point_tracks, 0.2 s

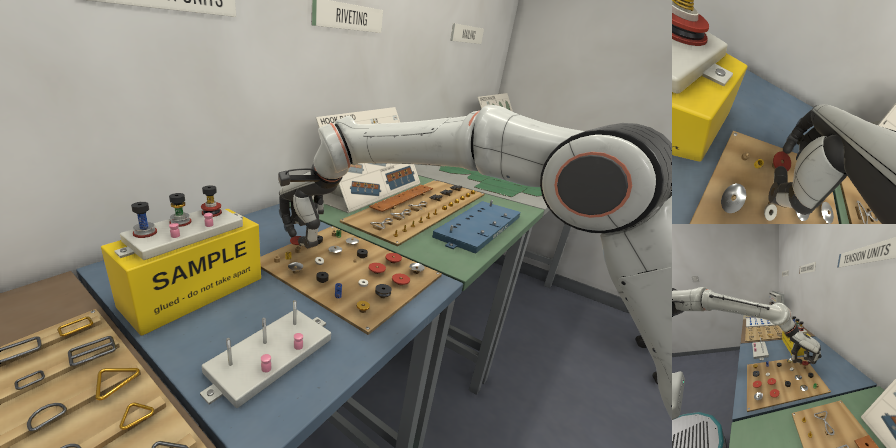R -89 40 881, -4 90 42, -54 -38 75, 15, tips 24 39 155, 25 89 157, 9 61 93, -14 57 83, -30 58 75. Camera 441, 5 -91 -42
0: (297.3, 192.3, 0.830)
1: (300.7, 243.1, 0.868)
2: (293.8, 237.0, 0.894)
3: (0.024, 0.039, 0.155)
4: (0.025, 0.089, 0.157)
5: (0.009, 0.061, 0.093)
6: (-0.014, 0.057, 0.083)
7: (-0.030, 0.058, 0.075)

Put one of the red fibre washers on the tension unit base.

0: (299.2, 184.5, 0.807)
1: (301.2, 235.7, 0.850)
2: (296.9, 232.2, 0.865)
3: (0.025, 0.043, 0.153)
4: (0.026, 0.084, 0.155)
5: (0.009, 0.061, 0.091)
6: (-0.015, 0.058, 0.081)
7: (-0.030, 0.059, 0.073)
